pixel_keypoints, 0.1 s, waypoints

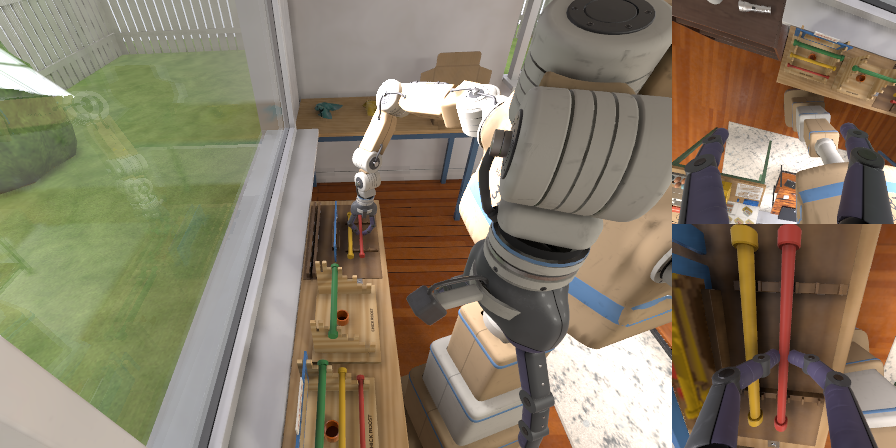R 94 30 1294, -4 74 67, 100 4 2, 6, tips 0 -12 145, 0 11 146. L 144 136 346, 5 74 67, -30 -63 72, 126, tips 0 75 146, 0 -74 147. Base. Camera 1800, -4 -74 -67

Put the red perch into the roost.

R527463485521502486526502485t500511495i500483492 L677589499603615499691816499 B500500500
